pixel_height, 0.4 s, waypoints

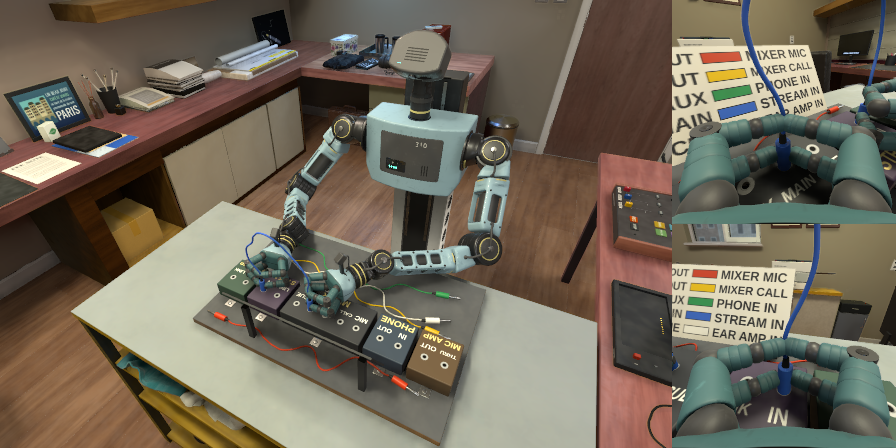R -222 680 647, -32 3 -95, -95 -6 32, 0, tips 19 -4 107, 19 6 108, -19 12 108, -19 -11 107. L -107 680 587, -86 3 -51, -51 6 86, 0, tips 19 5 107, 19 -5 107, -19 -12 108, -19 12 107. Base. Camera 777, -3 61 79, 100 4 0

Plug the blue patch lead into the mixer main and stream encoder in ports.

R258282097500500500524t500484503i500516501m500508501r500491503 L304300097500500500525t500516503i500484503m500492502r500508502 B500500500
